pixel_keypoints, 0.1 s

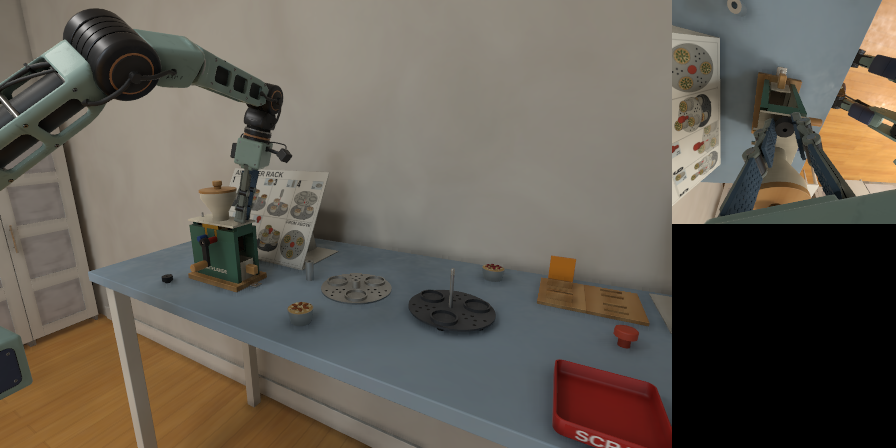R -232 -28 874, -24 94 25, -8 24 -97, 25. Base. Camera 373, -2 -97 -25

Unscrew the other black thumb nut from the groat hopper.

R416412513407480495407484505 B500500500
